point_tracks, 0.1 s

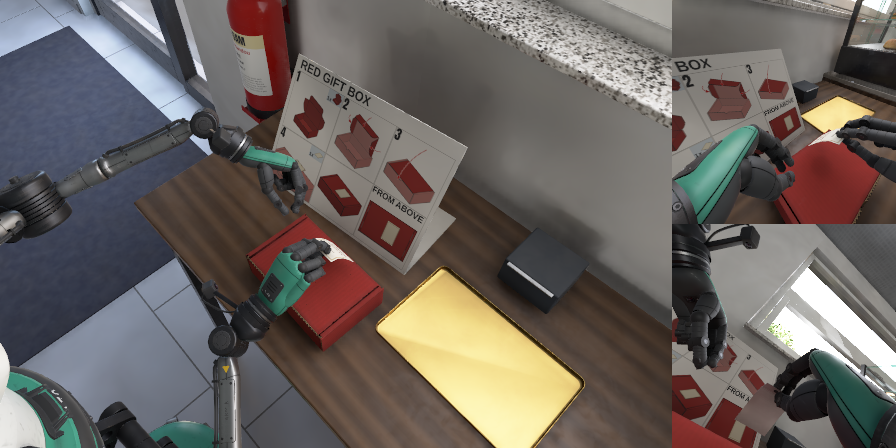R -27 49 900, 71 -33 63, 23 -73 -65, 0, tips 15 42 123, 24 53 125, 6 53 125, -10 43 56, -22 41 51. L -91 -32 977, 24 92 30, -94 30 -18, 4, tips 15 -37 124, 23 -57 125, 6 -56 125, -10 -40 66, -21 -39 59. Base. Camera 925, -3 -57 -82
0: (266.9, 276.5, 0.825)
1: (318.6, 253.9, 0.907)
2: (320.9, 246.2, 0.894)
3: (0.015, 0.042, 0.123)
4: (0.024, 0.053, 0.125)
5: (0.006, 0.053, 0.125)
6: (-0.010, 0.043, 0.056)
7: (-0.022, 0.041, 0.051)
10: (271.2, 146.8, 0.942)
11: (282.4, 208.2, 0.975)
12: (294.2, 204.5, 0.980)
13: (0.015, -0.037, 0.124)
14: (0.023, -0.057, 0.125)
15: (0.006, -0.056, 0.125)
16: (-0.010, -0.040, 0.066)
17: (-0.021, -0.039, 0.059)
base: (0.000, 0.000, 0.000)

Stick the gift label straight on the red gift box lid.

0: (254.0, 276.3, 0.833)
1: (306.3, 253.9, 0.915)
2: (308.5, 246.3, 0.902)
3: (0.016, 0.050, 0.120)
4: (0.022, 0.049, 0.123)
5: (0.006, 0.048, 0.122)
10: (271.4, 146.8, 0.941)
11: (282.5, 208.2, 0.975)
12: (294.3, 204.6, 0.980)
15: (0.006, -0.057, 0.125)
17: (-0.021, -0.039, 0.060)
